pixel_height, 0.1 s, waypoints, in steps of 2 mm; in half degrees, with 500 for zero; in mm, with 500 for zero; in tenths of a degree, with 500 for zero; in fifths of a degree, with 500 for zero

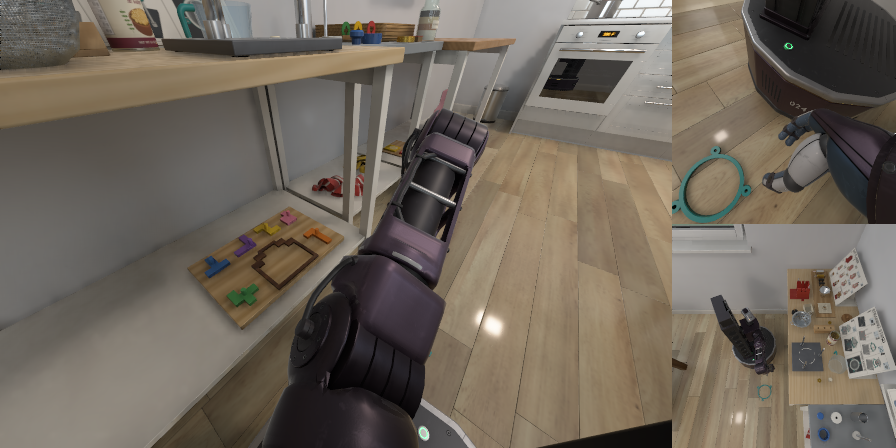R 139 568 281, 41 86 31, -25 43 -87, 47, tips 13 9 104, 20 69 105, 5 69 105, -8 34 55, -18 33 50. Base. Head -77 40. Camera 823, 0 65 76, 100 0 0

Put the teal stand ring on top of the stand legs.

R387324117500500501499t499500501i500499500m500500500l500500500 B500501500
